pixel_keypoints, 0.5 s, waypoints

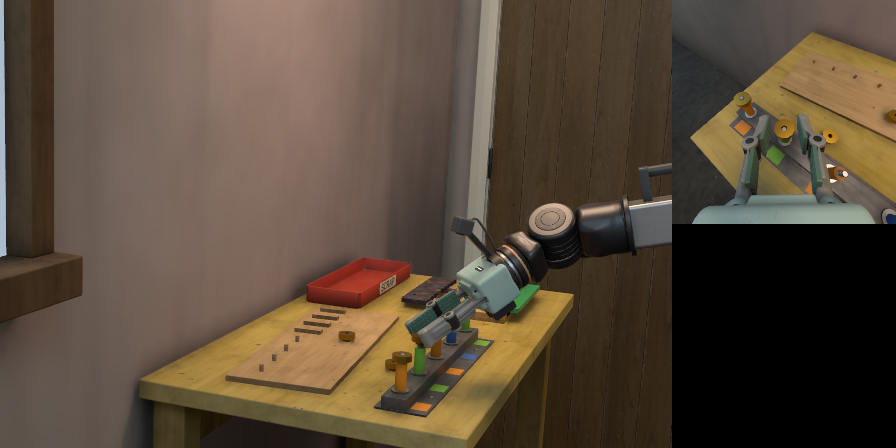R 119 144 1368, -81 56 -16, -30 -17 94, 34. Camera 1220, 4 -99 -17

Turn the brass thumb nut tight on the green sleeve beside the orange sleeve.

R620539494597665502572650497
